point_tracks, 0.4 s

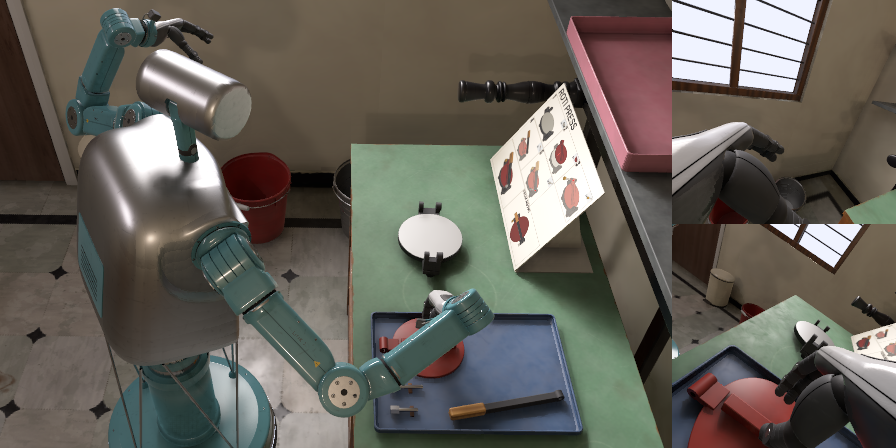R 202 225 1602, -18 70 69, -1 -71 71, 35, tips 15 21 124, 21 71 125, 4 72 125. L -332 -438 1852, 80 48 37, -7 68 -73, 96, tips 15 12 123, 21 -106 124, 4 -106 125. Base. Camera 2115, 1 -71 -71
0: (444.4, 292.3, 1.519)
1: (429.7, 337.8, 1.582)
2: (427.3, 317.2, 1.621)
3: (0.015, 0.021, 0.124)
4: (0.021, 0.071, 0.125)
5: (0.004, 0.072, 0.125)
10: (159.8, 19.7, 1.808)
11: (197.4, 59.7, 1.810)
12: (206.8, 36.1, 1.894)
13: (0.015, 0.012, 0.123)
14: (0.021, -0.106, 0.124)
15: (0.004, -0.106, 0.125)
base: (0.000, 0.000, 0.000)

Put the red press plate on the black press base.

0: (441.6, 303.3, 1.534)
1: (427.1, 347.8, 1.598)
2: (424.8, 327.4, 1.637)
3: (0.015, 0.023, 0.125)
4: (0.021, 0.072, 0.125)
5: (0.004, 0.071, 0.125)
10: (159.7, 19.8, 1.808)
11: (197.3, 59.9, 1.810)
12: (206.7, 36.2, 1.894)
